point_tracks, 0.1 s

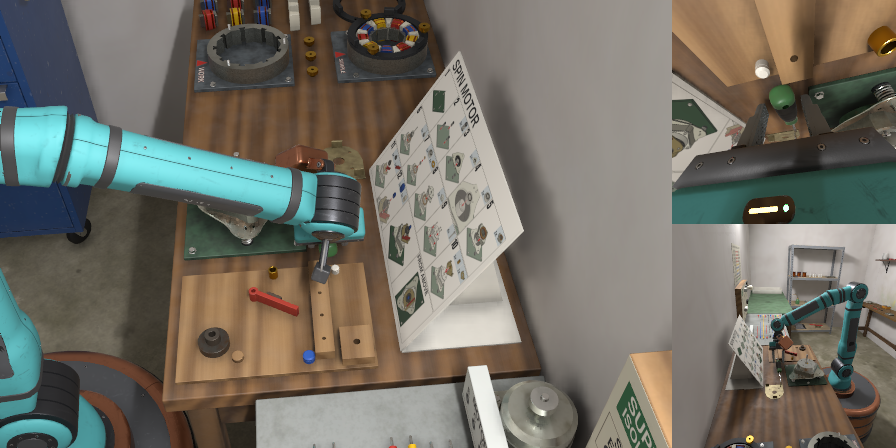R -14 27 1309, -3 24 97, -100 7 -5, 47. Camera 1801, -1 -69 -73
0: (328.2, 222.0, 1.192)
1: (346.1, 237.4, 1.310)
2: (307.5, 240.1, 1.307)

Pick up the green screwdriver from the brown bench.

0: (327.7, 224.6, 1.210)
1: (345.5, 239.6, 1.328)
2: (307.4, 242.3, 1.325)
